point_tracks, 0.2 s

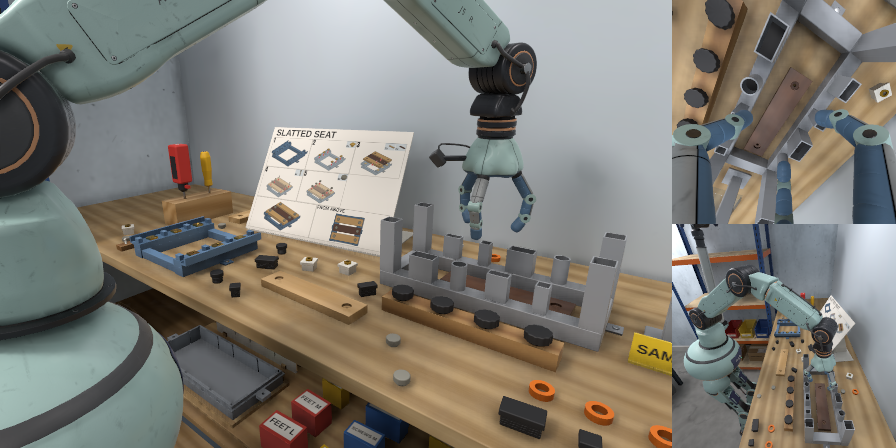R 263 -1 713, 3 94 33, 62 -28 73, 80, tips 0 -48 146, 41 24 147, -41 24 147. Base. Camera 354, -2 -95 -30
0: (492.5, 153.7, 0.673)
1: (475.2, 230.7, 0.676)
2: (495.5, 214.9, 0.749)
3: (0.000, -0.048, 0.146)
4: (0.041, 0.024, 0.147)
5: (-0.041, 0.024, 0.147)
base: (0.000, 0.000, 0.000)

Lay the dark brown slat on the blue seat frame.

0: (501.4, 177.2, 0.681)
1: (484.3, 253.2, 0.685)
2: (504.2, 235.1, 0.758)
4: (0.042, 0.024, 0.147)
